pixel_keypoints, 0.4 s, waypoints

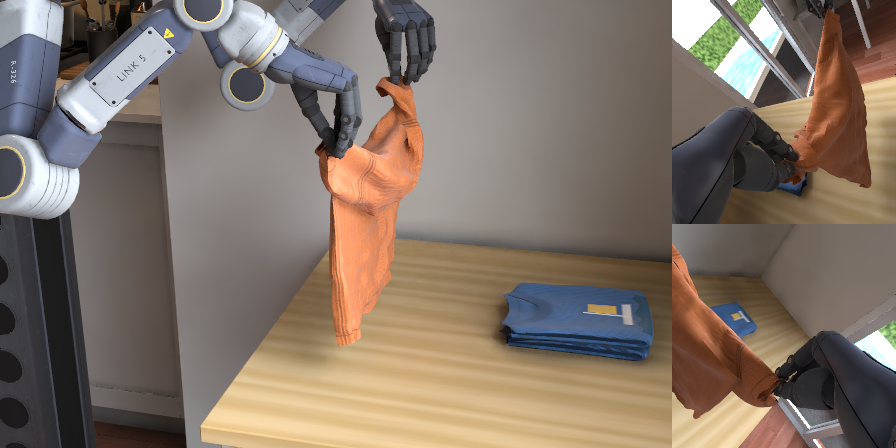R -1 -98 1208, 18 91 38, 97 -23 9, 0, tips 13 45 125, 24 52 126, 3 45 124, -12 47 122, -28 49 110. L 97 -227 1542, 7 98 20, -33 -17 93, 0, tips 13 -41 124, 23 -50 126, 4 -53 125, -13 -47 121, -27 -48 109. Base. Camera 707, -1 -93 -36

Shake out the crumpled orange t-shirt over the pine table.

R478191489489340490505335490t506531484i495480491m502494496l500500500 L557136492t506470485i495518491m500507497r500500500l500500500
